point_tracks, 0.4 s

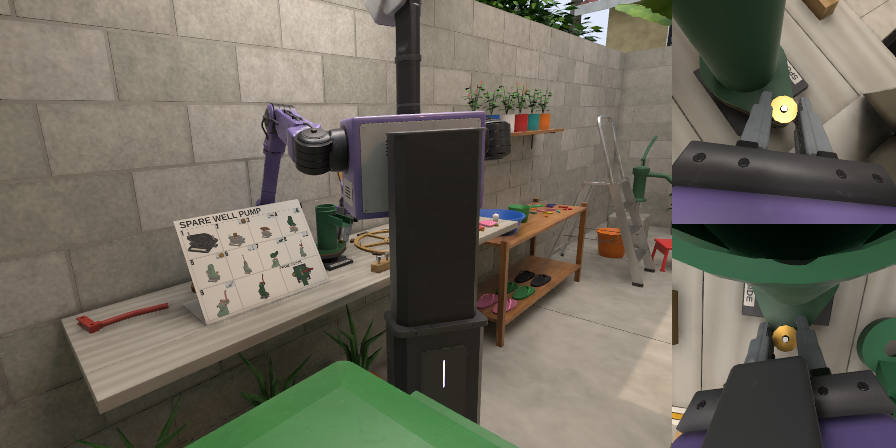R 21 56 1497, -18 97 -15, -85 -8 51, 28. L -92 84 1405, 76 64 12, -5 24 -97, 28. Base. Camera 1282, -5 -97 -23
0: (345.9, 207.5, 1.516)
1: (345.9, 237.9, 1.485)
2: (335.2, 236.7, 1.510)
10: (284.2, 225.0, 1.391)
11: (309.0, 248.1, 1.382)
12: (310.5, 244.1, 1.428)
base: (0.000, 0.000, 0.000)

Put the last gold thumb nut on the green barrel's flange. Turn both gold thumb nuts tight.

0: (351.6, 208.2, 1.494)
1: (342.1, 238.1, 1.484)
2: (338.5, 235.9, 1.517)
10: (292.1, 221.0, 1.444)
11: (306.5, 246.9, 1.393)
12: (313.6, 244.4, 1.420)
